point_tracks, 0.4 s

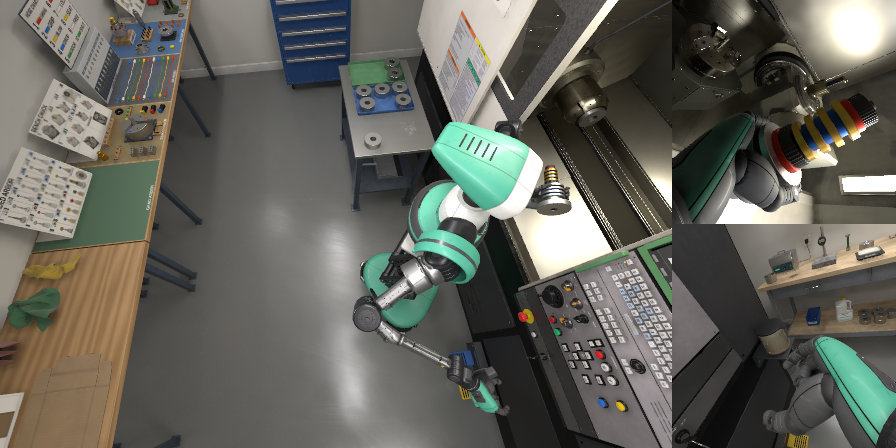R 567 583 954, 83 15 54, 11 90 -43, 40, tips 15 9 124, 15 85 125, 6 43 74, -10 40 66, -21 39 59. L 879 -145 1117, 8 -42 -90, -96 -28 5, 52, tips 14 -17 123, 20 -87 125, 4 -82 125, -12 -86 121, -28 -90 108. Base. Camera 1361, -2 -43 -90
0: (482.1, 400.8, 0.889)
1: (498.0, 384.1, 0.967)
2: (504.5, 404.5, 0.941)
3: (0.015, 0.009, 0.124)
4: (0.015, 0.085, 0.125)
5: (0.006, 0.043, 0.074)
6: (-0.010, 0.040, 0.066)
7: (-0.021, 0.039, 0.059)
10: (533.8, 201.3, 1.225)
11: (546.4, 184.1, 1.118)
12: (564.5, 189.0, 1.115)
13: (0.014, -0.017, 0.123)
14: (0.020, -0.087, 0.125)
15: (0.004, -0.082, 0.125)
16: (-0.012, -0.086, 0.121)
17: (-0.028, -0.090, 0.108)
base: (0.000, 0.000, 0.000)

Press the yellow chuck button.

0: (481.5, 401.0, 0.889)
1: (497.6, 384.3, 0.967)
2: (504.0, 404.6, 0.941)
5: (0.006, 0.044, 0.074)
6: (-0.010, 0.040, 0.065)
10: (534.6, 200.7, 1.218)
11: (549.0, 183.6, 1.111)
12: (563.6, 187.5, 1.108)
13: (0.017, -0.046, 0.117)
14: (0.021, -0.072, 0.125)
15: (0.004, -0.081, 0.124)
16: (-0.012, -0.084, 0.121)
17: (-0.028, -0.087, 0.109)
base: (0.016, 0.005, 0.000)
